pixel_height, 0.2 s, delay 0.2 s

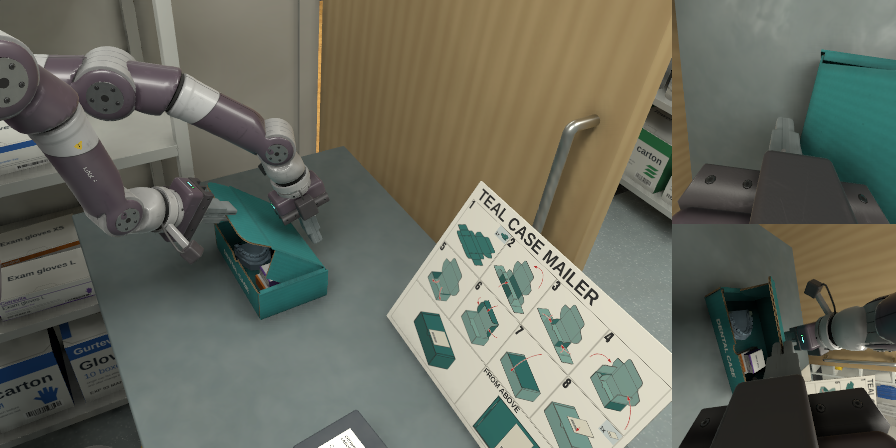R -163 666 817, 57 51 64, 47 -85 26, 2. L -12 773 886, 30 95 5, -84 29 -45, 0. Base. Camera 846, 3 64 76, 100 -4 0

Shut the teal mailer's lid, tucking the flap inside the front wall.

R223217165517500473499 L308239064499499502500 B500500500
